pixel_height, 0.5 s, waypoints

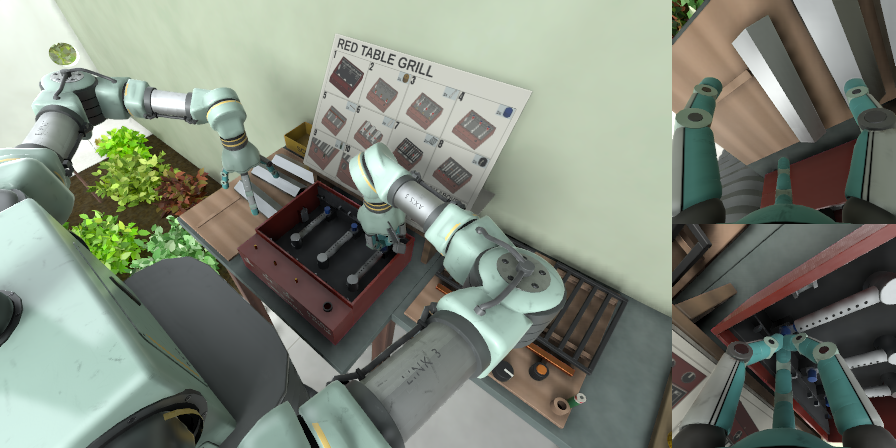R 67 613 458, 10 99 12, -97 8 21, 0, tips 0 -7 147, 4 2 145, -6 2 147. L -268 617 653, 0 100 0, 72 0 70, 142, tips 0 80 147, 71 -41 147, -70 -41 147. Base. Camera 676, -5 77 64, 100 7 0

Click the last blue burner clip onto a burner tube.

R384237074499500500500t500506495i493498496m509494493 L251188059500500500484t500490500i490506500m509506500 B500500500
